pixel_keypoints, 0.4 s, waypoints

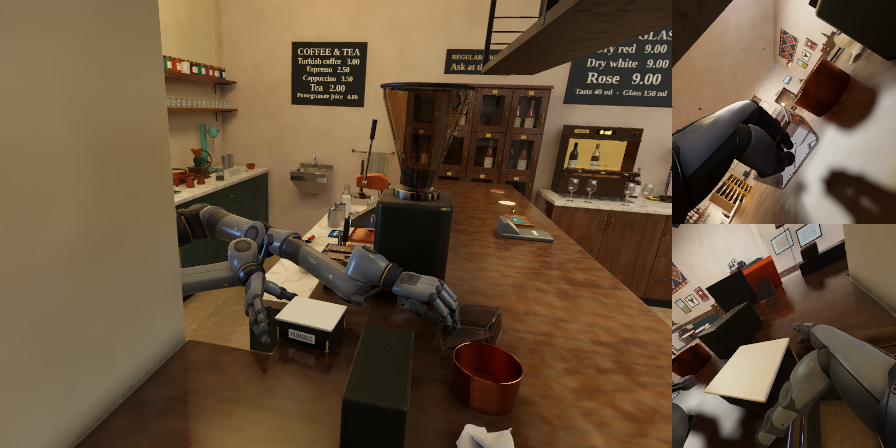R -106 206 858, 81 57 -12, -33 28 -90, 96, tips 15 -28 115, 33 141 99, 6 135 116, -12 33 68. L 237 214 832, 62 77 10, -56 35 75, 1, tips 17 -36 122, 24 -53 124, 6 -53 123, -13 -52 121. Camera 477, 4 -96 -29

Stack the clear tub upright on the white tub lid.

R410589500t500499500i500501499m500500500r500500501 L574579499605642496609641502t500493498i500504498m500502500r500501500
